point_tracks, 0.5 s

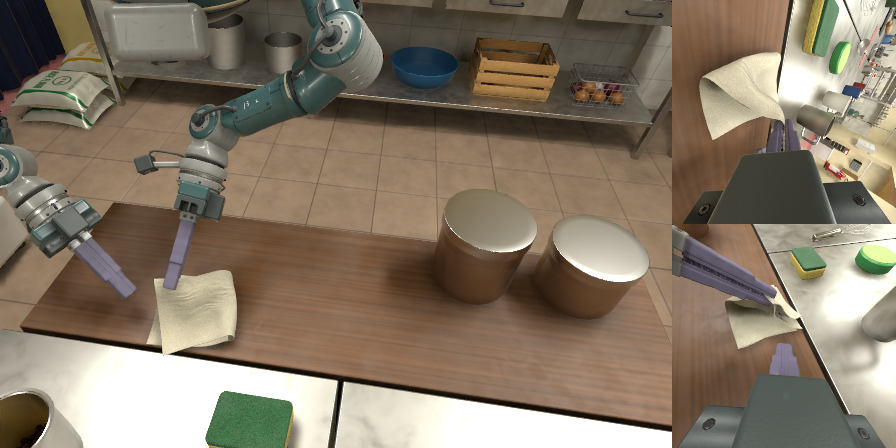R -313 96 654, 60 77 22, -52 59 -61, 0. L -233 80 626, -24 97 -11, 20 -7 -98, 2. Camera 1432, 3 -71 -70
0: (64.3, 225.8, 0.627)
1: (129.7, 283.0, 0.660)
2: (118.7, 292.2, 0.648)
10: (194.2, 198.4, 0.640)
11: (169.9, 279.9, 0.615)
12: (172.4, 278.9, 0.637)

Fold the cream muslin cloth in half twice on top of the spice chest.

0: (64.3, 225.8, 0.627)
1: (130.8, 282.1, 0.662)
2: (117.5, 293.2, 0.647)
10: (197.8, 199.8, 0.678)
11: (174.5, 276.4, 0.656)
12: (178.2, 275.8, 0.676)
